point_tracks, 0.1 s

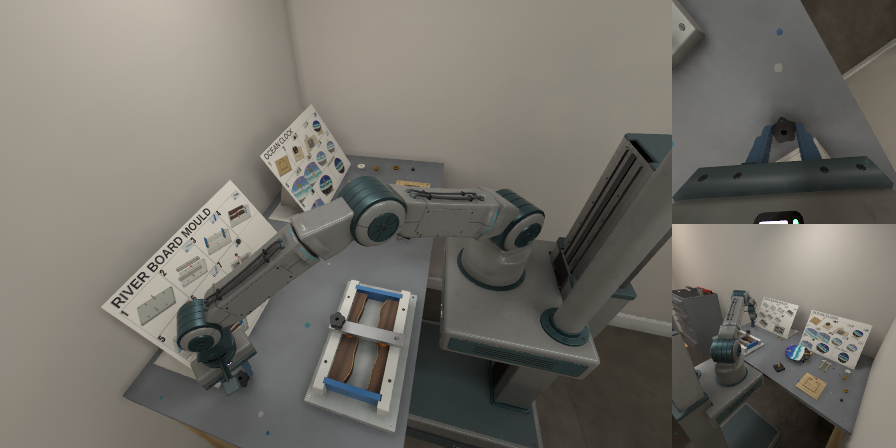R -213 339 671, 9 74 66, -77 48 -43, 34. Base. Camera 704, -9 -74 -66
0: (220.0, 351.1, 0.591)
1: (249.5, 367.7, 0.683)
2: (227.4, 384.7, 0.660)
base: (0.000, 0.000, 0.000)

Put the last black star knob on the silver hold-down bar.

0: (219.0, 349.7, 0.588)
1: (242.2, 371.7, 0.672)
2: (233.4, 378.4, 0.663)
